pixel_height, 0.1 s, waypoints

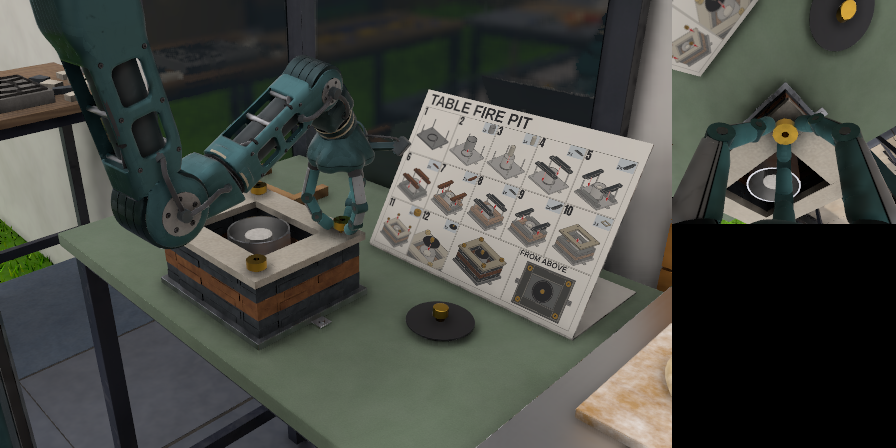R 1 469 981, 1 100 0, -50 1 -86, 27, tips 0 -21 152, 20 12 152, -18 11 152. Base. Camera 603, -1 44 90, 100 2 0

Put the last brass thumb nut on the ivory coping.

R341219134500451501512t500492500i506503500m493504500 B500500500
